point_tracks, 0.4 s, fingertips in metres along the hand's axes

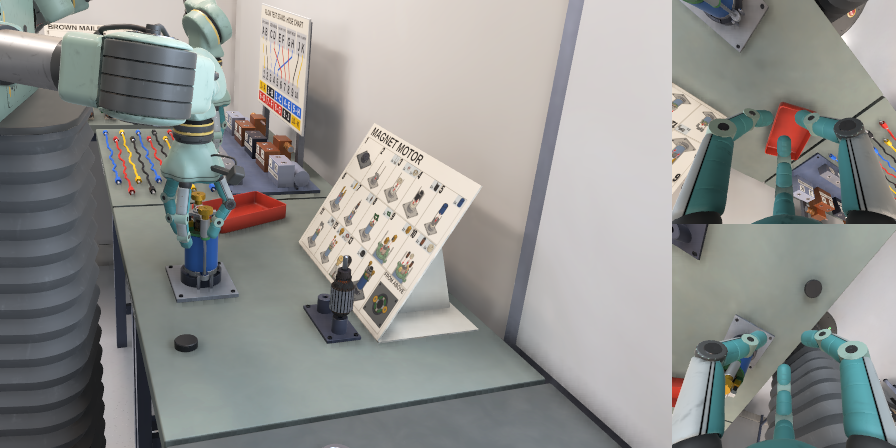R -226 11 1092, -8 93 36, -91 8 -40, 46, tips 0 -31 147, 27 15 147, -27 15 146. L -263 -152 1396, -8 93 35, -100 -6 -7, 30, tips 0 23 146, 20 -12 146, -20 -11 146. Base. Camera 1378, 8 -93 -36
0: (192.3, 156.8, 1.048)
1: (212.1, 228.5, 1.105)
2: (170.7, 231.8, 1.078)
3 thumb: (0.000, -0.031, 0.147)
4 index: (0.027, 0.015, 0.147)
5 middle: (-0.027, 0.015, 0.146)
10: (205.3, 87.9, 1.353)
11: (191.8, 146.6, 1.394)
12: (216.9, 148.4, 1.398)
13 thumb: (0.000, 0.023, 0.146)
14 index: (0.020, -0.012, 0.146)
15 middle: (-0.020, -0.011, 0.146)
base: (0.000, 0.000, 0.000)

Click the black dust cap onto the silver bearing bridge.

0: (186.2, 226.5, 1.010)
1: (206.9, 296.9, 1.067)
2: (164.0, 302.8, 1.038)
5 middle: (-0.027, 0.015, 0.147)
10: (205.4, 88.0, 1.353)
11: (192.0, 146.7, 1.394)
12: (217.0, 148.4, 1.398)
13 thumb: (0.000, 0.024, 0.146)
